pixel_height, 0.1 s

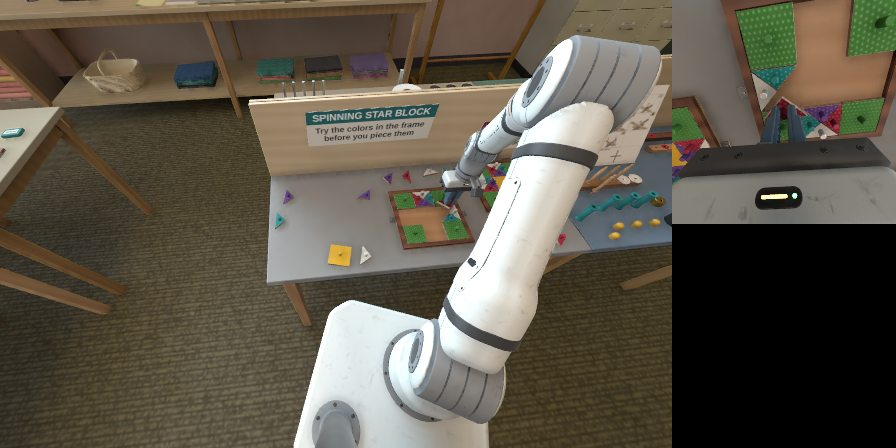R 379 675 520, -1 100 0, -100 -1 -6, 9. Base. Camera 736, 0 84 54, 100 0 0

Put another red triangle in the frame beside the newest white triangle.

R448202044500501499491 B500500500
